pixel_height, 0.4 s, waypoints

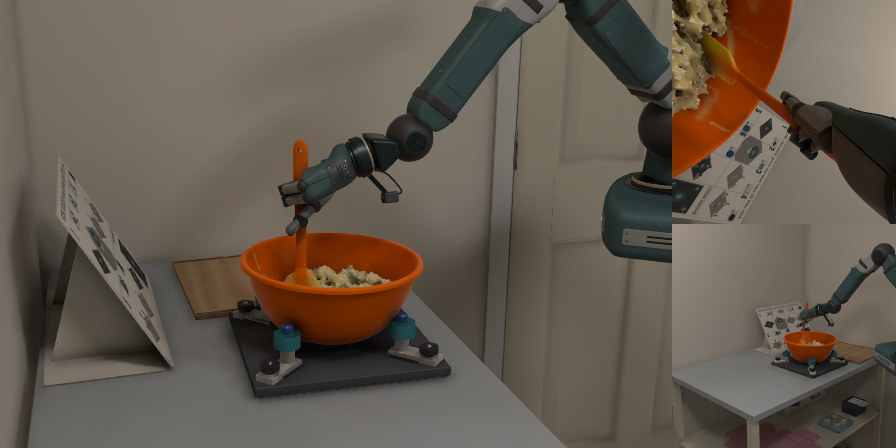R -101 359 1362, -85 34 40, -40 6 -91, 0, tips 62 98 78, 23 46 57, 5 43 53. Base. Camera 606, 0 28 96, 100 0 0

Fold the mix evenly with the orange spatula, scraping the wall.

R297161298504502502500t502498502i500502498m500506499 B500500500
